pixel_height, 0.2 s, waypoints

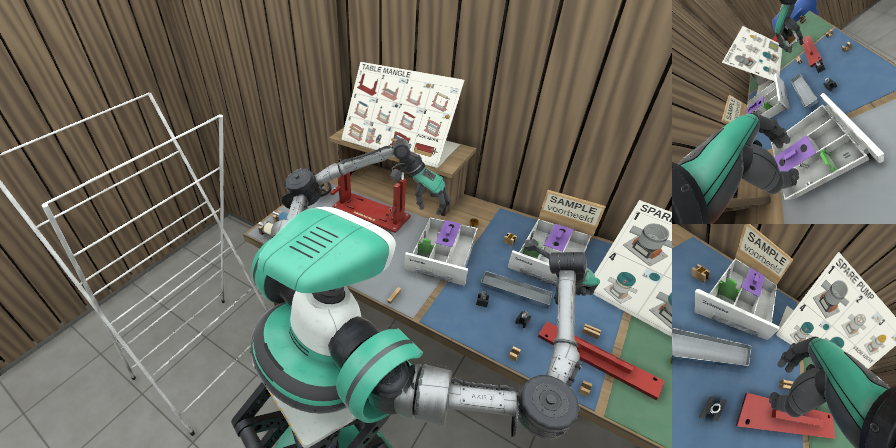R 551 895 740, 0 100 -1, 82 0 57, 40, tips 15 19 125, 24 74 125, 6 74 125, -10 40 66, -22 39 59. L 249 837 1076, 3 100 3, -90 2 44, 40, tips 15 -19 124, 24 -74 125, 7 -75 125, -10 -40 66, -21 -39 60. Base. Camera 1022, -4 63 77, 100 7 0

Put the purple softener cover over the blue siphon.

R564294128500500500501t500500500i500499500m500499500r500501499l500500500 L426207189499500501501t500500500i500500500m500500500r500500500l501500499 B500500500
